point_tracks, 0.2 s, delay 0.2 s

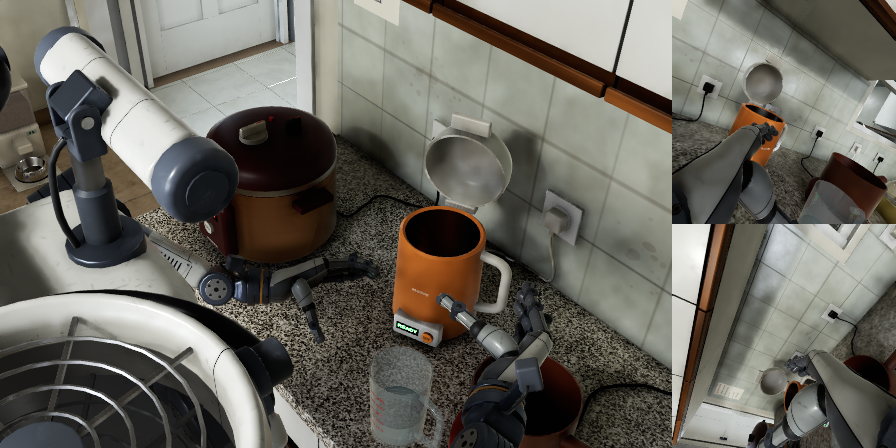R 182 88 937, -34 -67 66, 91 -5 41, 96, tips 15 -12 123, 21 106 124, 4 106 125, -13 107 122, -28 104 102. L 24 133 1279, 79 57 -21, -61 70 -38, 96, tips 14 27 114, 21 -122 114, 4 -122 115, -13 -122 112, -28 -117 92. Camera 1081, 0 -78 -63
0: (538.5, 376.8, 0.857)
1: (446.0, 300.9, 0.913)
2: (526.7, 292.3, 0.961)
3: (0.015, -0.012, 0.123)
4: (0.021, 0.106, 0.124)
5: (0.004, 0.106, 0.125)
6: (-0.013, 0.107, 0.122)
7: (-0.028, 0.104, 0.102)
10: (292.3, 261.7, 1.305)
11: (328.0, 331.3, 1.257)
12: (370.7, 278.7, 1.301)
13: (0.014, 0.027, 0.114)
14: (0.021, -0.122, 0.114)
15: (0.004, -0.122, 0.115)
16: (-0.013, -0.122, 0.112)
17: (-0.028, -0.117, 0.092)

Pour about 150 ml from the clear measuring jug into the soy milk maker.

10: (303.2, 285.6, 1.338)
11: (327.8, 349.9, 1.257)
12: (377.6, 308.5, 1.311)
13: (0.015, 0.027, 0.113)
14: (0.021, -0.121, 0.114)
16: (-0.013, -0.123, 0.112)
17: (-0.029, -0.119, 0.091)
